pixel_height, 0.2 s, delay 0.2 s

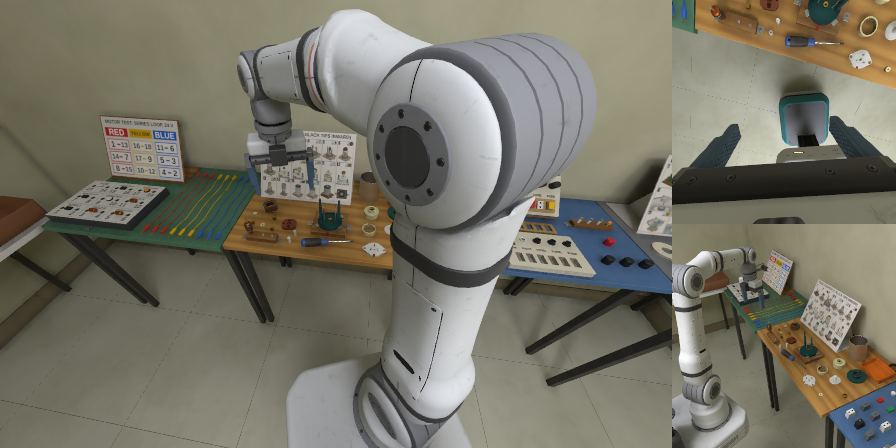R -119 331 459, 0 100 0, 98 0 21, 110. Base. Camera 710, 0 71 71, 100 0 0

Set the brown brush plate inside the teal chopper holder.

R284184378500500500500 B562497451
